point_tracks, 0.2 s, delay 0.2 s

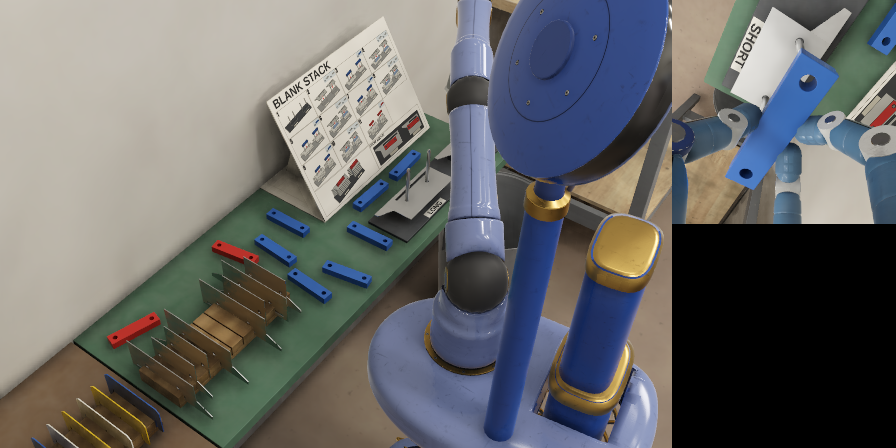R 302 -285 2037, 4 72 69, -79 -39 46, 20, tips 0 -25 147, 11 10 144, -11 10 143. Base. Camera 1379, -1 -72 -70
0: (470.0, 53.6, 1.955)
1: (474.5, 101.3, 2.028)
2: (459.3, 95.5, 2.047)
3: (0.000, -0.025, 0.147)
4: (0.011, 0.010, 0.144)
5: (-0.011, 0.010, 0.143)
base: (0.000, 0.000, 0.000)

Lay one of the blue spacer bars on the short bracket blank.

0: (467.0, 58.8, 1.967)
1: (470.5, 105.4, 2.041)
2: (461.0, 102.1, 2.054)
3: (0.000, -0.013, 0.142)
4: (0.007, 0.001, 0.140)
5: (-0.008, 0.002, 0.140)
